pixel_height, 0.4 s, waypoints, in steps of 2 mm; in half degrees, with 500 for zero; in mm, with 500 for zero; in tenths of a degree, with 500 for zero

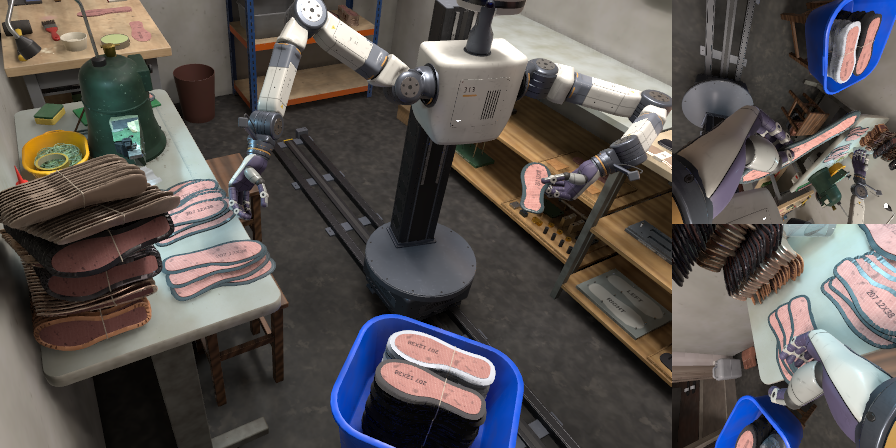R -156 803 980, 39 42 -82, -83 54 -11, 47, tips 15 16 124, 21 77 125, 5 78 125, -13 78 121, -27 81 109. L 610 785 1115, -100 -1 2, 1 -99 13, 0, tips 15 -36 125, 21 -52 126, 4 -50 125, -12 -49 121, -28 -49 109. Base. Camera 1706, 4 65 76, 100 -6 0

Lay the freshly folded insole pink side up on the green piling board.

R297218456495475466499t500500501i500501500m500500500r500500500l500500500 L542186460500515502500t500489497i499507497m500503499r500500500l500500500 B500500501
